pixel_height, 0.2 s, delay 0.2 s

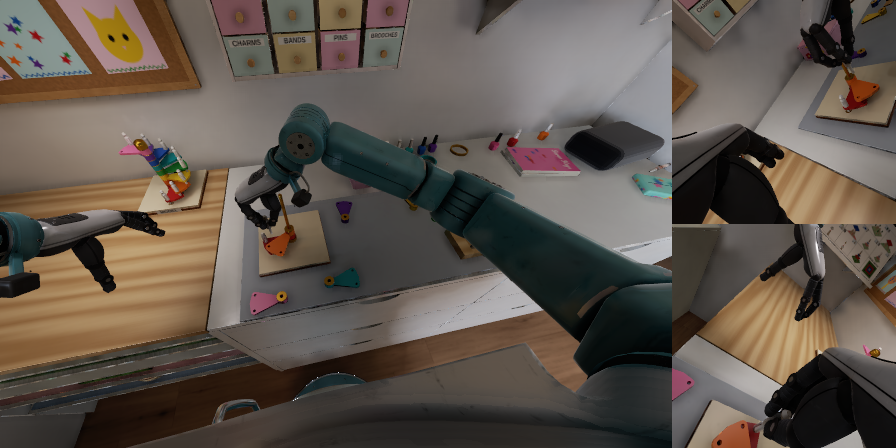R -149 380 306, 1 100 0, -100 1 6, 3, tips 15 36 124, 24 52 125, 6 57 126. L -371 367 212, 0 100 0, -22 0 -98, 96, tips 15 12 123, 21 -106 124, 4 -106 125. Base. Head -12 52. Camera 538, 0 79 62, 100 0 0

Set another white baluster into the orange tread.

R262231122501498500497t500505499i499498500m500496498 L134255171 B500500500 E500500
